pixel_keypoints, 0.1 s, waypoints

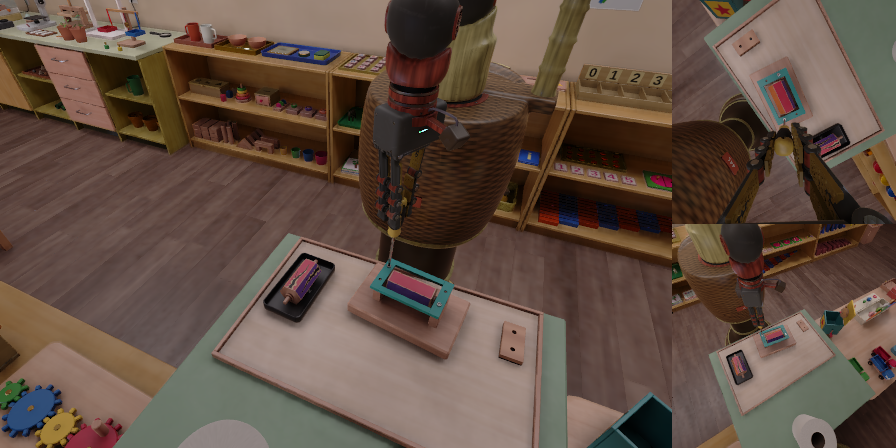R 101 -25 610, 1 75 66, -81 39 -43, 24. Camera 1312, 0 -76 -65

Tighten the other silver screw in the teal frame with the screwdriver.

R569378501568470497553481503
